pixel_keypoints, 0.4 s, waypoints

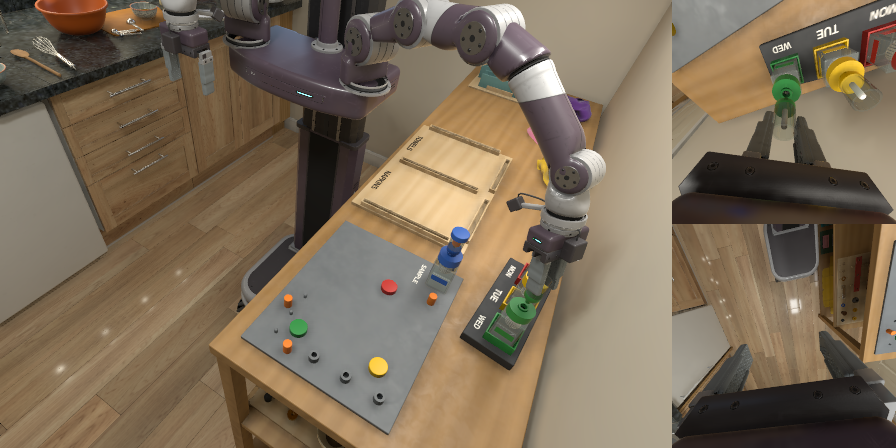R -336 -331 931, -10 71 70, 85 43 -31, 94. L 387 111 751, 1 87 49, 91 -21 36, 30. Base. Camera 1641, 10 -71 -69

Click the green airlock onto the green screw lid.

R347205500 L720507503710585499696592506 B500500500
